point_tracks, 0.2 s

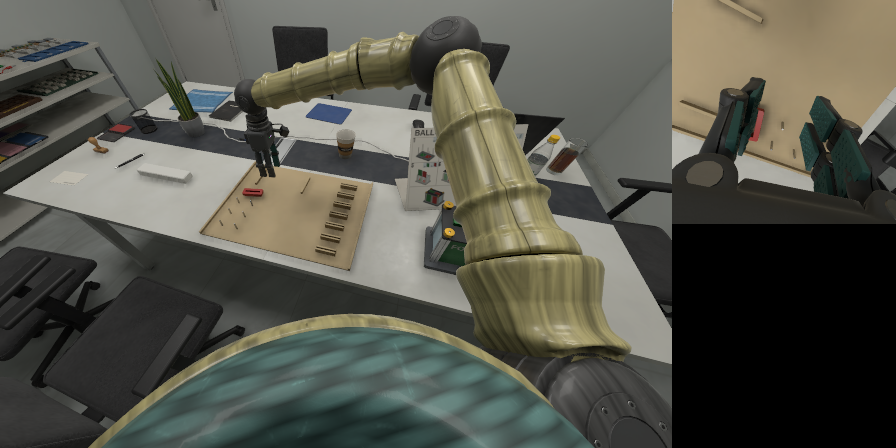R -229 -197 835, 1 64 77, -12 77 -63, 48. Base. Head -15 51. Camera 709, 0 -63 -78
0: (260.3, 133.9, 0.743)
1: (271.6, 160.0, 0.857)
2: (265.9, 172.2, 0.813)
base: (0.000, 0.000, 0.000)
head: (-0.260, 0.890)

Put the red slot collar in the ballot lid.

0: (245.9, 132.0, 0.758)
1: (258.8, 157.7, 0.872)
2: (252.8, 169.6, 0.830)
head: (-0.259, 0.890)
